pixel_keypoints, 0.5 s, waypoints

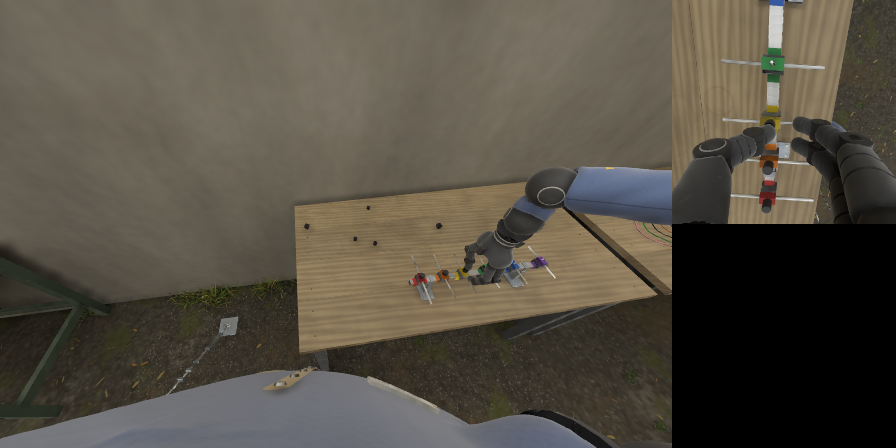R 459 158 750, 1 64 77, 14 76 -63, 20, tips 0 -22 177, 15 20 178, -15 21 178. Base. Camera 833, -1 -64 -77

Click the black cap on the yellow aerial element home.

R652543514630562516637582508t500500500m500500500 B500500500
